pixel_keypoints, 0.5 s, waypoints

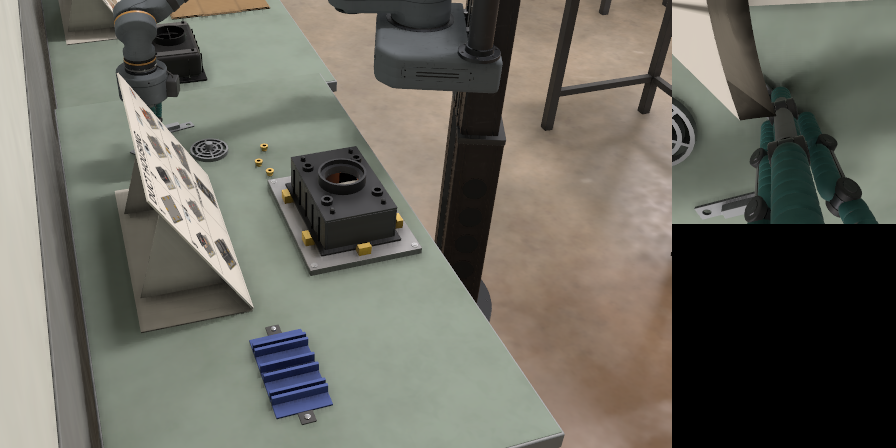R -391 -151 1767, -2 80 60, -53 50 -68, 22. Base. Camera 998, 2 -79 -61

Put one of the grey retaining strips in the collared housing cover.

R330291461341363462332374464 B500500500
